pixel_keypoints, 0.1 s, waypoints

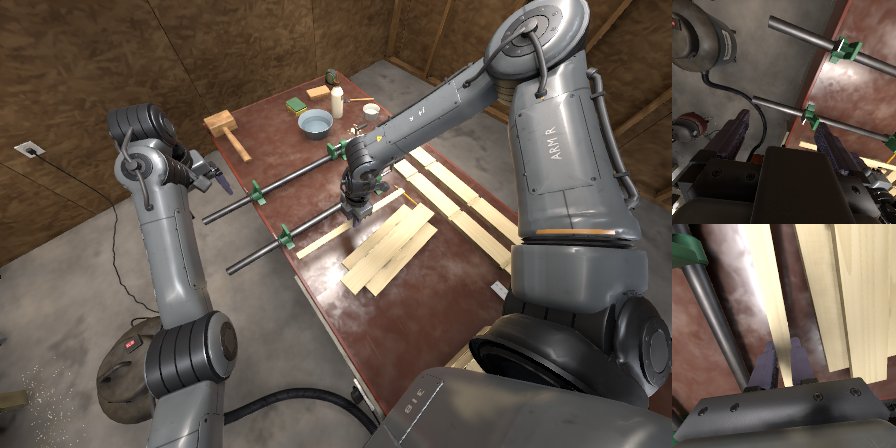R 59 -14 739, 0 48 88, 57 72 -39, 21. L -314 -58 552, 0 47 88, 74 -60 32, 94. Base. Camera 726, 0 -47 -88

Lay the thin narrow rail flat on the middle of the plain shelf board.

R527465493520493489525499499 L342413501 B500500500
